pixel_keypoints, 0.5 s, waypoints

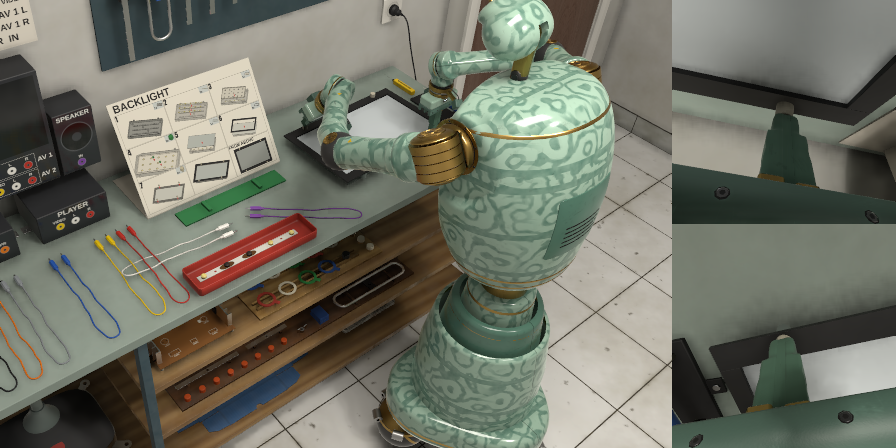R 285 -286 2210, -7 73 68, -74 42 -52, 0. L -86 -298 2186, -45 28 85, -74 41 -53, 0. Base. Camera 1314, 6 -74 -67

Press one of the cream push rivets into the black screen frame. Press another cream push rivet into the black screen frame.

R602299498601346502589356494 L487316498463348494476339502 B500500500
